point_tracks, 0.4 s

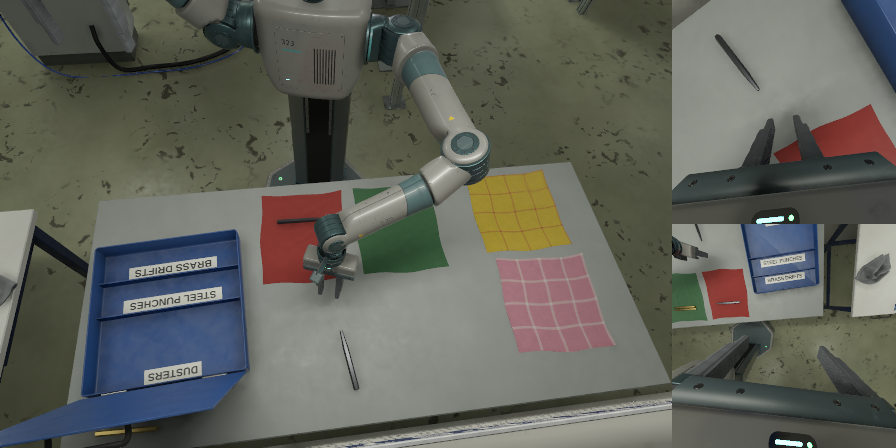R -462 -350 781, -3 45 89, -99 -11 2, 128. L -18 182 1121, -4 62 78, -97 -22 13, 35. Base. Camera 2045, 4 -45 -89
0: (55.2, -23.8, 0.674)
1: (129.8, 42.7, 0.779)
2: (53.1, 34.5, 0.782)
10: (329.6, 266.1, 1.027)
11: (318.6, 287.5, 1.124)
12: (338.2, 292.4, 1.117)
base: (0.000, 0.000, 0.000)

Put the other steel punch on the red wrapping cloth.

0: (55.3, -23.9, 0.674)
1: (129.8, 42.7, 0.780)
2: (53.1, 34.4, 0.782)
10: (338.3, 291.7, 0.994)
11: (327.5, 317.3, 1.082)
12: (349.5, 315.3, 1.085)
